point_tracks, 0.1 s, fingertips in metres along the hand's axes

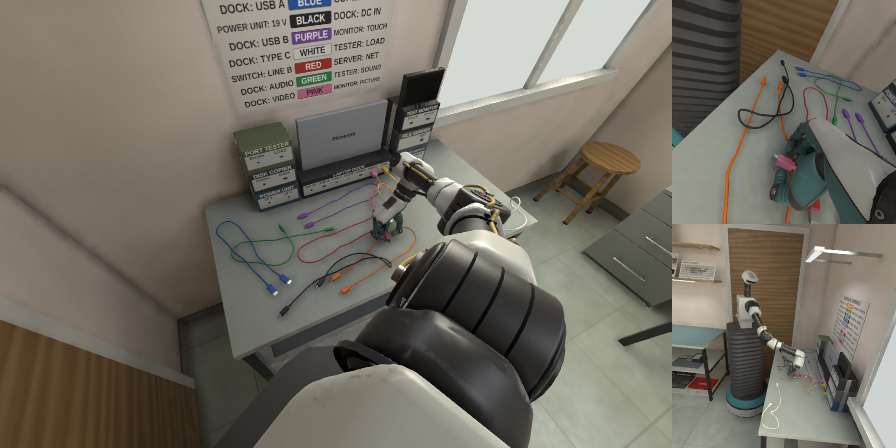R 165 45 848, 9 82 56, -94 26 -23, 15, tips 17 26 106, 17 68 107, 7 44 74, -10 40 66, -21 39 59. Base. Head -50 50. Camera 1493, 1 -63 -78
0: (386.9, 205.1, 0.780)
1: (391.0, 235.6, 0.852)
2: (381.2, 238.6, 0.844)
3 thumb: (0.017, 0.026, 0.106)
4 index: (0.017, 0.068, 0.107)
5 middle: (0.007, 0.044, 0.074)
6 ring: (-0.010, 0.040, 0.066)
7 little: (-0.021, 0.039, 0.059)
base: (0.000, 0.000, 0.000)
head: (-0.880, 0.876)

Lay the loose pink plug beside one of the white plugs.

0: (386.6, 206.0, 0.784)
1: (390.7, 236.3, 0.855)
2: (381.0, 239.3, 0.847)
3 thumb: (0.016, 0.026, 0.107)
head: (-0.878, 0.875)
